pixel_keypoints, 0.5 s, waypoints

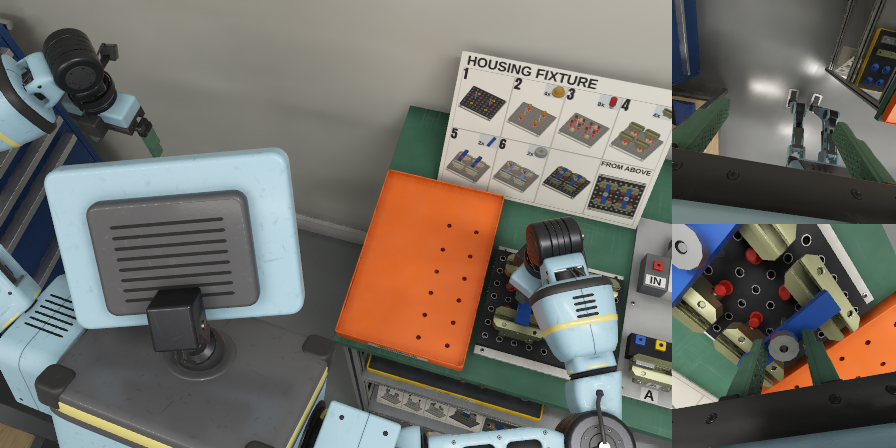R 359 120 1243, 8 45 89, -72 65 -26, 38. L -361 -141 1152, 8 45 89, 93 28 -22, 110. Base. Camera 1294, -8 -45 -89

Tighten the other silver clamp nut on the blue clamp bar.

R705557500685573505698616496 L263312500 B500500500
